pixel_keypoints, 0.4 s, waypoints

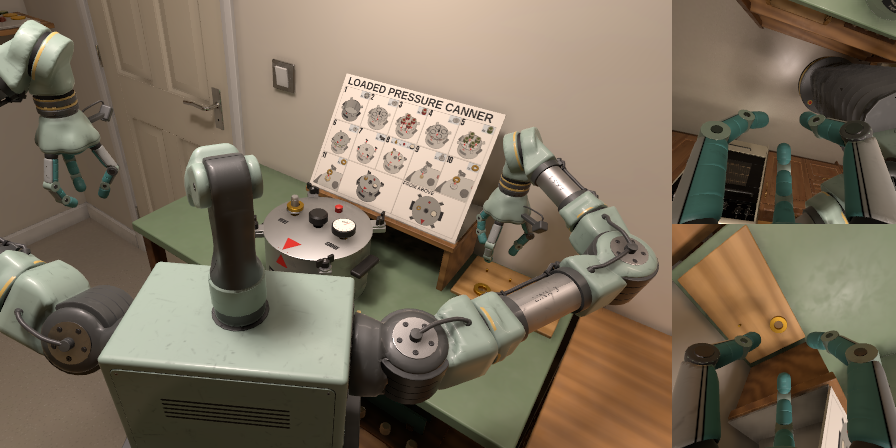R 352 54 1028, -5 82 57, -99 -9 5, 60, tips 0 -38 147, 33 19 146, -33 19 146. L -446 -57 824, -4 82 58, 99 -6 16, 41, tips 0 29 146, 25 -14 146, -25 -14 146. Base. Camera 771, 4 -82 -57

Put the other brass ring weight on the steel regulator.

R667491541672558539635552540t500500500i501501500m500499500 L230356499270449500229452499t500500500i500499500m500500500 B500500500
